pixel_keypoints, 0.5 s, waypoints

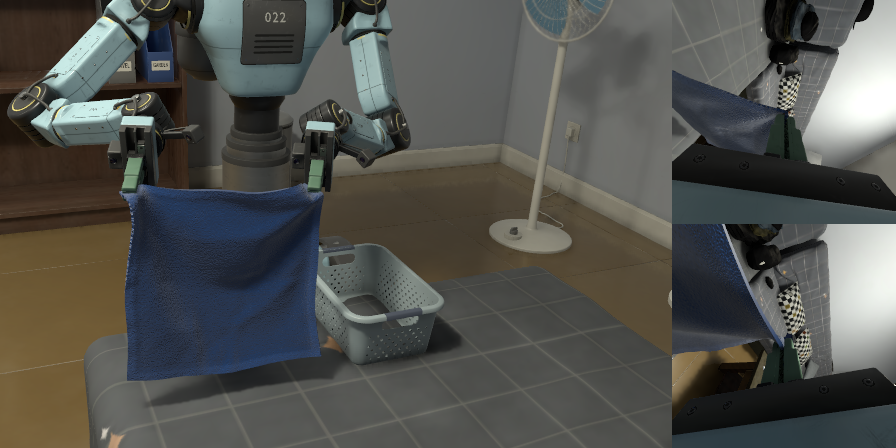R -299 -49 1076, 8 61 -79, 8 -79 -60, 3. L -35 -55 1183, -6 61 -79, 5 -79 -62, 3. Camera 761, 6 -92 -38

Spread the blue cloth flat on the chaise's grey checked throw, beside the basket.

R311408477301484474300469476 L491406478487462477486475475
